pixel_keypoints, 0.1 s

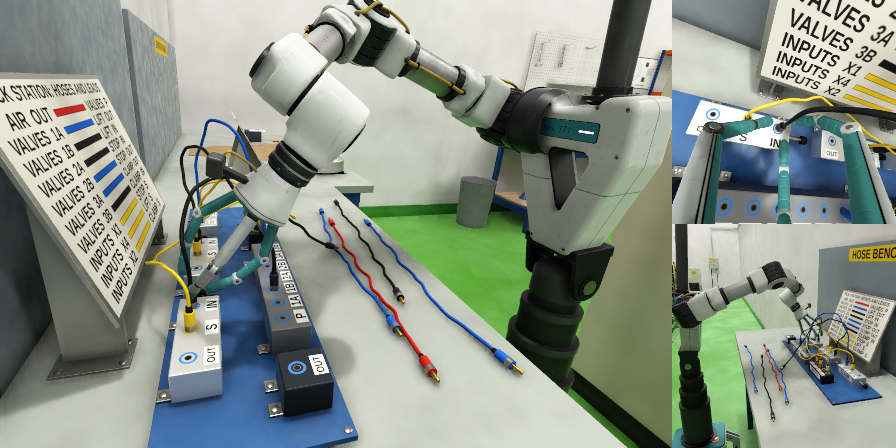R -195 82 518, -65 72 26, -3 -36 93, 39, tips 0 -26 200, 24 13 200, -21 12 200. Base. Camera 354, 6 -94 -35

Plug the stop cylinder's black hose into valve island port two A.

R442503509369588489379560483t500500499i499499500m499501500 B500500500
